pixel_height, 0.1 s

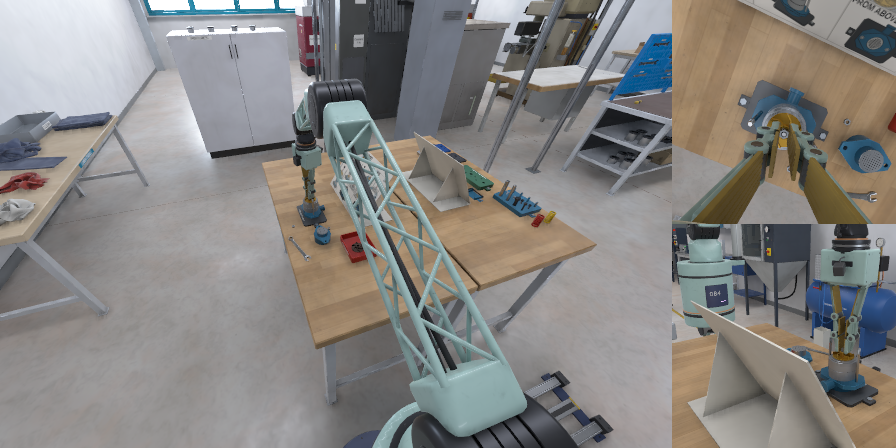R -128 723 1039, 0 100 0, 58 0 -81, 12. Camera 858, 0 66 75, 100 0 0

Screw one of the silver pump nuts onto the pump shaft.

R309192135500539500496
